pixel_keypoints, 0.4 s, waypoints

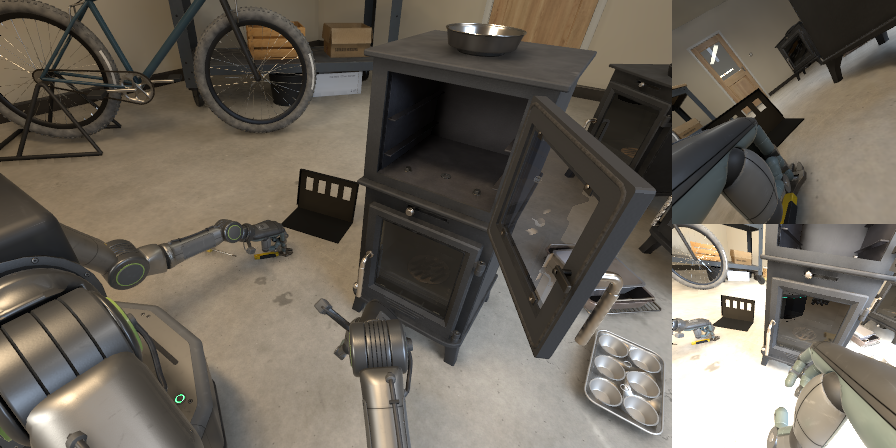R 31 232 742, -37 58 73, 58 -47 66, 19, tips 20 30 128, 20 82 130, 7 52 88, -12 47 79, -26 46 71. L -202 93 1376, 27 61 74, -73 63 -26, 0, tips 25 -53 96, 20 -57 148, 7 -52 89, -12 -48 79, -27 -46 71. Camera 921, 3 -81 -59

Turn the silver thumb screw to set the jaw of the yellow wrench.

R541633500510675503518659497t500500500i500500500m500500500r500500499l500501500 L434508502t500500500i500501500m500500500r500500500l500500501
